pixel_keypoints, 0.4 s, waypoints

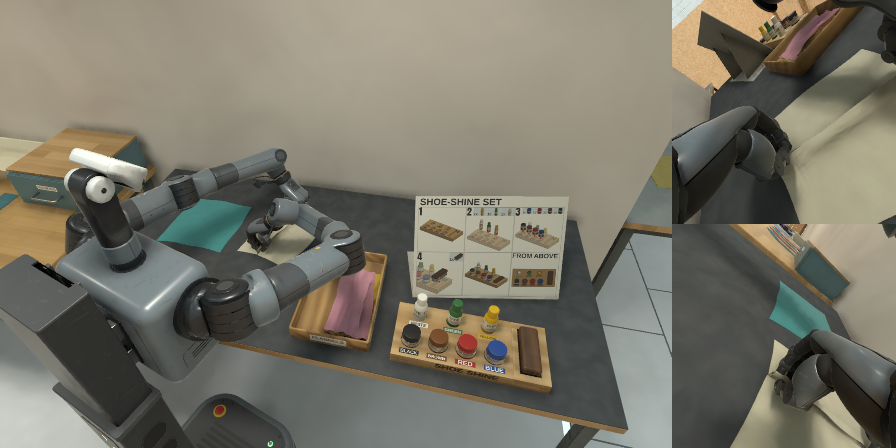R -252 80 1409, 1 74 67, -86 -34 39, 1, tips 18 38 120, 24 56 123, 6 55 122, -13 40 59. L -138 -30 1531, 5 76 64, -85 -30 43, 0, tips 19 -51 115, 25 -60 122, 6 -58 120, -13 -40 62. Base. Camera 994, -3 -75 -66

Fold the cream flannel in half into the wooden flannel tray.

R419494500428537498420531502t500489503i501510502m500511502r500500507 L457446500457484502465487499t498511506i500501502m500498503r500500496
